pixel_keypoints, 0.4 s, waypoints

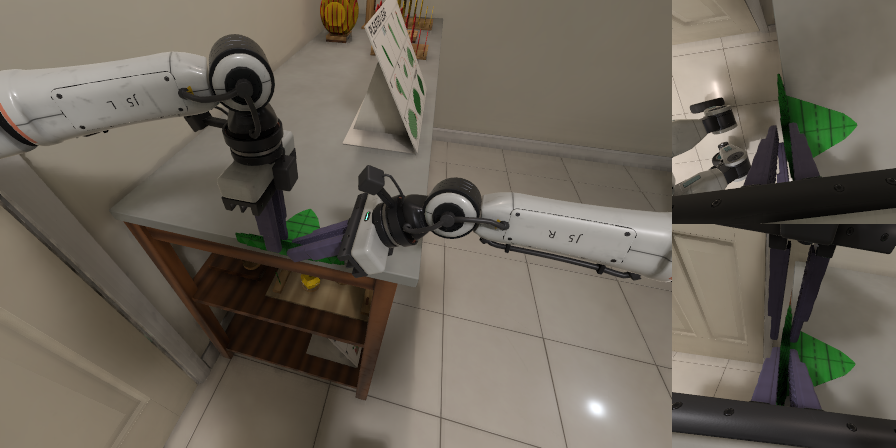R -63 43 502, -79 24 56, 26 -69 67, 13. L -99 24 491, 0 70 72, 26 -69 67, 17. Base. Head 10 46. Camera 407, 0 -70 -72

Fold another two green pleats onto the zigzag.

R520513500459546505465528496 L426433507445504512433534499
